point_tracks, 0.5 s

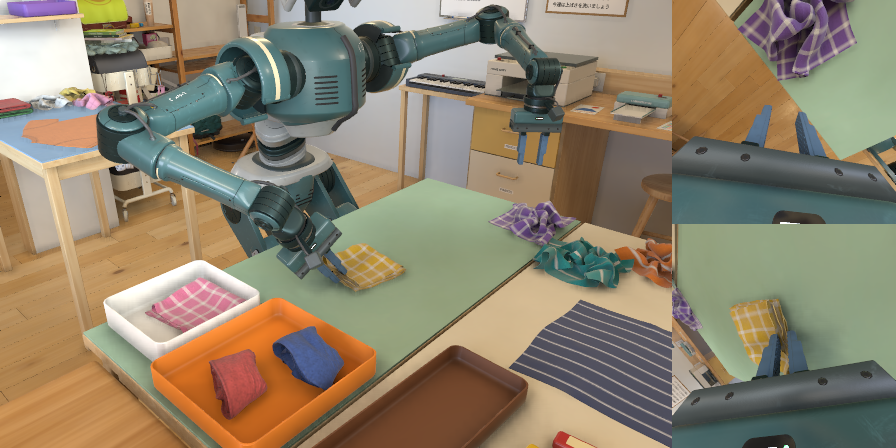R 1 92 1080, 52 57 64, -66 74 -12, 12. L 471 -157 1377, 0 90 43, -100 -3 6, 35. Base. Camera 565, -1 -91 -42
0: (300.5, 236.5, 1.003)
1: (341.1, 265.1, 1.082)
2: (330.1, 277.6, 1.078)
10: (536.6, 109.2, 1.326)
11: (517.7, 157.9, 1.379)
12: (540.6, 158.4, 1.375)
base: (0.000, 0.000, 0.000)

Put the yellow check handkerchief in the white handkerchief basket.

0: (300.4, 236.1, 1.000)
1: (341.5, 264.2, 1.079)
2: (329.6, 277.8, 1.075)
